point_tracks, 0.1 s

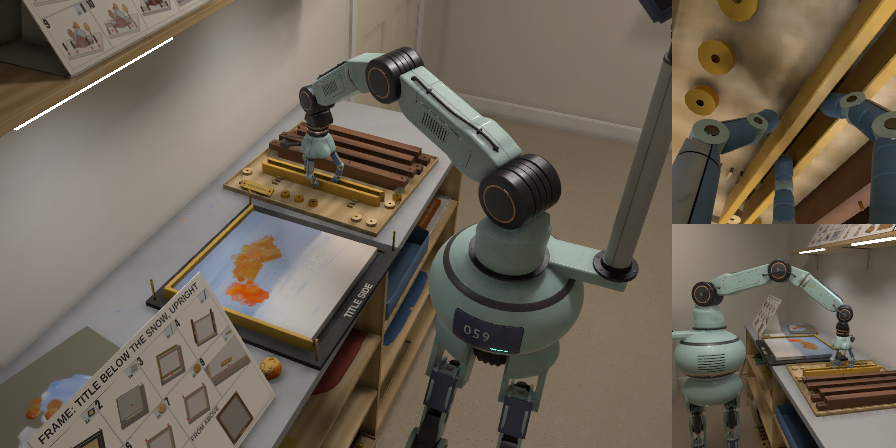R -50 -121 1996, -1 81 58, 47 -51 72, 49, tips 0 -14 146, 36 20 147, -36 21 147. Base. Camera 1110, 1 -81 -59
0: (316.8, 141.5, 1.926)
1: (311.0, 185.2, 1.971)
2: (322.9, 173.7, 2.020)
3: (0.000, -0.014, 0.146)
4: (0.036, 0.020, 0.147)
5: (-0.036, 0.021, 0.147)
base: (0.000, 0.000, 0.000)

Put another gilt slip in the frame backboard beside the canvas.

0: (316.8, 141.3, 1.926)
1: (311.4, 184.6, 1.973)
2: (322.5, 174.0, 2.018)
3: (0.000, -0.009, 0.145)
4: (0.032, 0.018, 0.147)
5: (-0.032, 0.018, 0.147)
